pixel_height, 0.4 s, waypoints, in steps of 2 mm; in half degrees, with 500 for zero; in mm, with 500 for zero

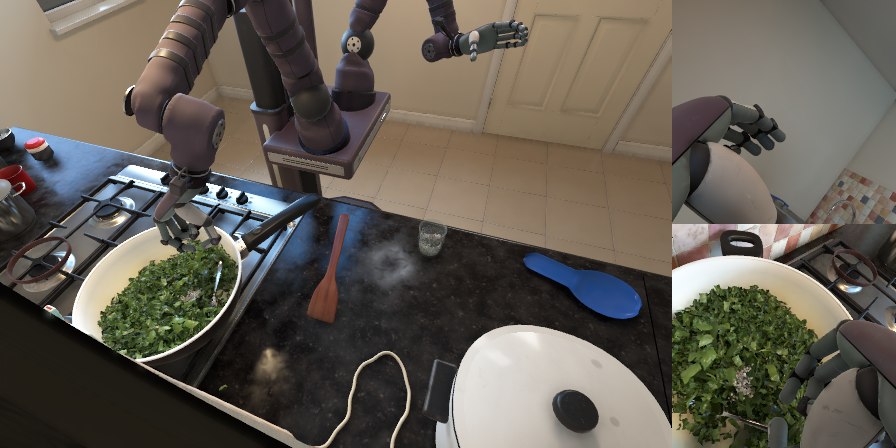R -298 516 417, 21 95 -25, -97 23 4, 4, tips 16 26 121, 17 55 121, 7 35 78, -9 32 69, -22 32 62. L 407 407 997, 10 -9 -99, -90 41 -12, 114, tips 15 24 137, 21 -109 141, 4 -109 141, -13 -110 136, -28 -111 118. Camera 1587, -5 74 67, 100 7 0

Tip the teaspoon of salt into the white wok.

R202259522503491502502t500499501i499502502m500500501r500501500l500500501 L496044590500500500500
